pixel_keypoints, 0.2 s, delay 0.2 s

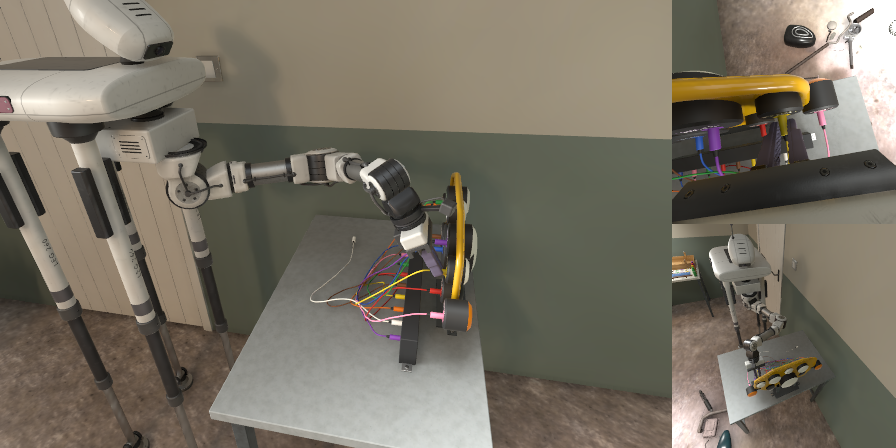R 213 92 851, 50 80 34, -22 50 -84, 11. Base. Camera 1517, -3 -86 -50

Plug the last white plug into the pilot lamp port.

R572497503598555506598573495 B500500500
